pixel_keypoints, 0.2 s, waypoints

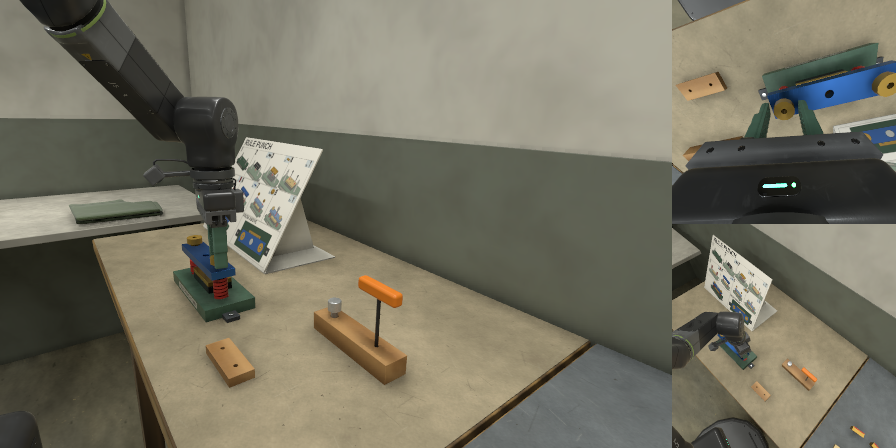R -203 55 665, -2 96 27, -44 -26 86, 40. Base. Camera 342, 2 -96 -28

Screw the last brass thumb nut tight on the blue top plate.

R378444500383549527381543475 B500500500
